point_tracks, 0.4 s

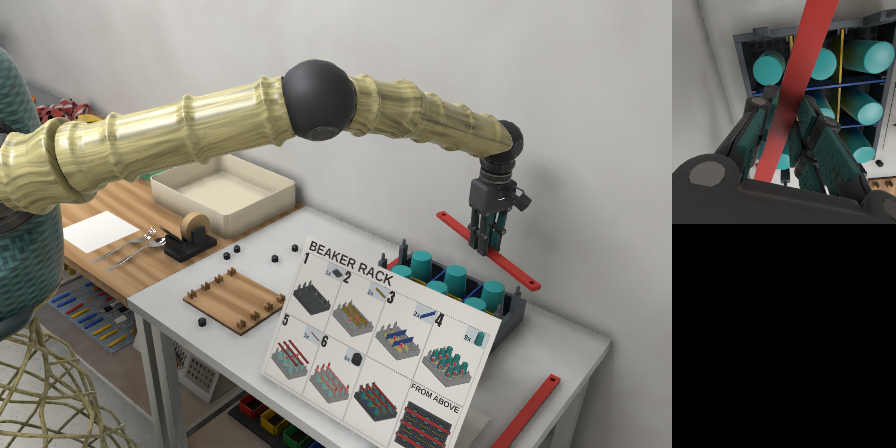R 320 38 1378, -2 87 50, -89 21 -40, 21. Camera 926, 2 -87 -50
0: (491.7, 191.1, 1.318)
1: (491.4, 238.7, 1.386)
2: (476.0, 242.9, 1.370)

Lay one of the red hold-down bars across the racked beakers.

0: (473.0, 190.0, 1.366)
1: (468.8, 236.6, 1.432)
2: (463.4, 239.7, 1.420)
